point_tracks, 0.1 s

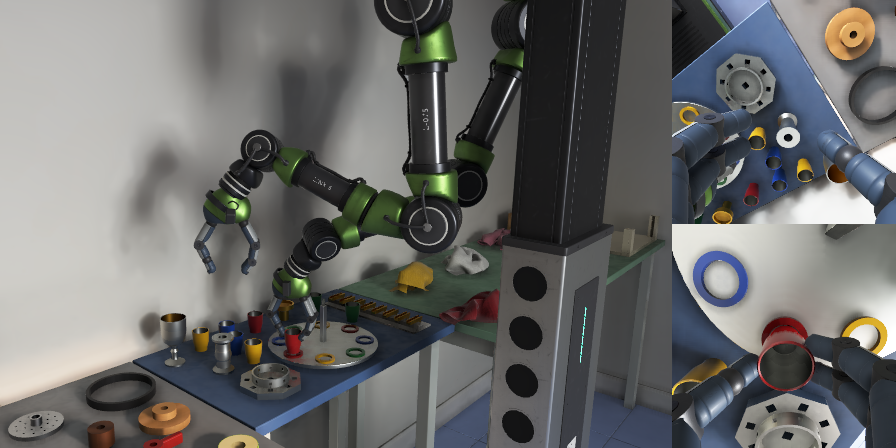R -100 249 1400, 1 98 21, 97 4 -23, 31, tips 0 -25 145, 12 24 147, -12 24 147. L -211 81 1191, -2 98 21, -99 2 -16, 49, tips 0 34 145, 12 -32 147, -12 -32 147. Base. Camera 1410, 1 -98 -21
0: (290.6, 281.1, 1.374)
1: (281.2, 329.7, 1.406)
2: (302.4, 331.5, 1.394)
3: (0.000, -0.025, 0.145)
4: (0.012, 0.024, 0.147)
5: (-0.012, 0.024, 0.147)
10: (226.4, 204.3, 1.165)
11: (210.0, 264.6, 1.185)
12: (245.3, 263.7, 1.196)
13: (0.000, 0.034, 0.145)
14: (0.012, -0.032, 0.147)
15: (-0.012, -0.032, 0.147)
base: (0.000, 0.000, 0.000)

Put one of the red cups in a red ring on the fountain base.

0: (290.7, 282.6, 1.375)
1: (284.2, 331.5, 1.405)
2: (299.4, 332.8, 1.397)
3: (0.000, -0.016, 0.143)
4: (0.012, 0.016, 0.145)
5: (-0.012, 0.017, 0.145)
10: (226.5, 204.2, 1.165)
11: (209.9, 264.6, 1.185)
12: (245.5, 263.7, 1.196)
